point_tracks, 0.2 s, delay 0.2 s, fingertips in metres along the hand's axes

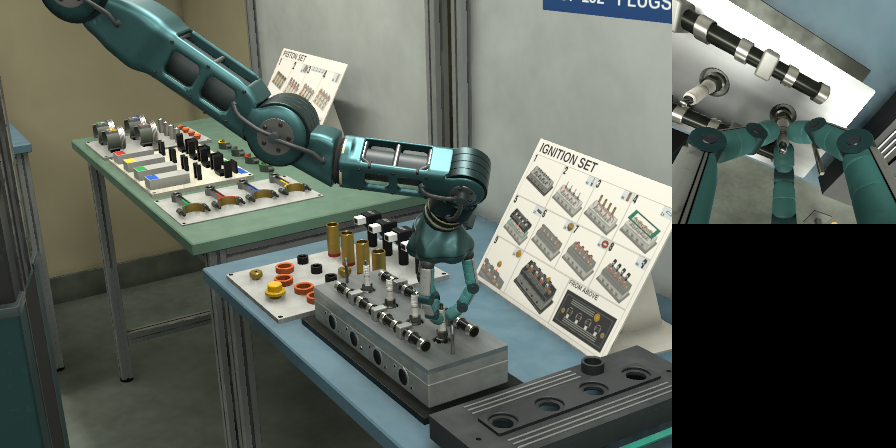R 162 134 1434, 6 94 32, 44 27 -86, 10, tips 0 -14 151, 11 6 150, -12 7 152. Base. Camera 715, -6 -94 -33
0: (439.2, 237.0, 1.395)
1: (436.0, 307.6, 1.447)
2: (446.4, 314.4, 1.421)
3 thumb: (0.000, -0.014, 0.151)
4 index: (0.011, 0.006, 0.150)
5 middle: (-0.012, 0.007, 0.152)
base: (0.000, 0.000, 0.000)

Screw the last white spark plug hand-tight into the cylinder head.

0: (438.9, 236.3, 1.396)
1: (437.7, 307.8, 1.443)
2: (444.3, 312.5, 1.426)
3 thumb: (0.000, -0.006, 0.147)
4 index: (0.000, 0.000, 0.145)
5 middle: (0.000, 0.000, 0.145)
